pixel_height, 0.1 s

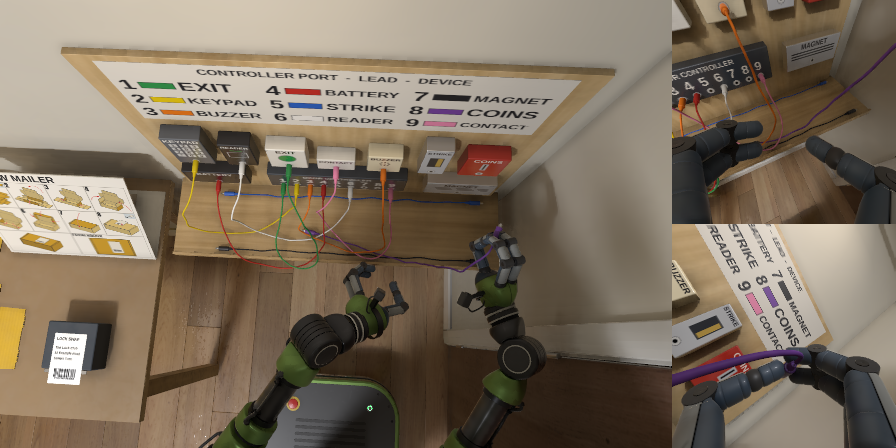R 269 888 183, -12 -51 85, 37 -82 -44, 0, tips 0 -8 126, 12 8 130, -12 11 131. L 79 1069 125, 32 57 75, 86 15 -48, 41, tips 0 30 130, 12 -29 132, -12 -28 131. Base. Camera 1268, -2 98 22, 100 2 0

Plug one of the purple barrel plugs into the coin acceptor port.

R503222438524511478499t500507496i500494496m500490495 L382275199500500500494t500497498i500503498m500503498 B500500500
